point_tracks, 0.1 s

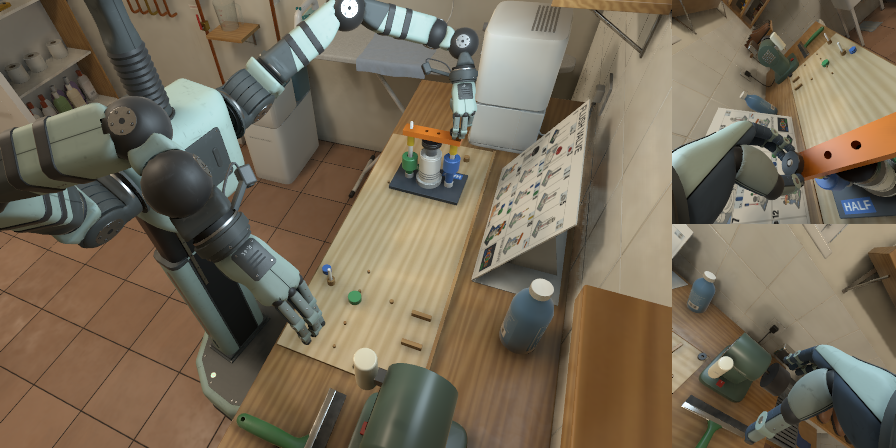R -64 103 540, 9 66 75, 82 38 -44, 81, tips 13 -10 103, 18 89 104, 3 90 105, -11 90 102. L 302 -235 1067, 9 66 75, 1 -75 66, 25, tips 9 -19 104, 20 -57 105, 5 -57 106, -9 -36 47. Base. Camera 883, -9 -66 -75
0: (264.7, 245.3, 0.450)
1: (255.9, 286.1, 0.562)
2: (316.4, 322.9, 0.518)
3: (0.013, -0.010, 0.103)
4: (0.018, 0.089, 0.104)
5: (0.003, 0.090, 0.105)
6: (-0.011, 0.090, 0.102)
10: (461.5, 86.6, 0.978)
11: (453.6, 124.3, 1.082)
12: (456.9, 135.0, 1.052)
13: (0.009, -0.019, 0.104)
14: (0.020, -0.057, 0.105)
15: (0.005, -0.057, 0.106)
16: (-0.009, -0.036, 0.047)
base: (0.000, 0.000, 0.000)

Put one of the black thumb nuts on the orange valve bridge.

0: (264.4, 245.5, 0.450)
1: (255.7, 286.2, 0.562)
2: (316.3, 323.0, 0.518)
10: (461.2, 86.1, 0.978)
11: (448.6, 123.7, 1.084)
12: (461.6, 134.6, 1.050)
13: (0.011, -0.013, 0.104)
14: (0.020, -0.064, 0.105)
15: (0.006, -0.064, 0.106)
16: (-0.009, -0.035, 0.049)
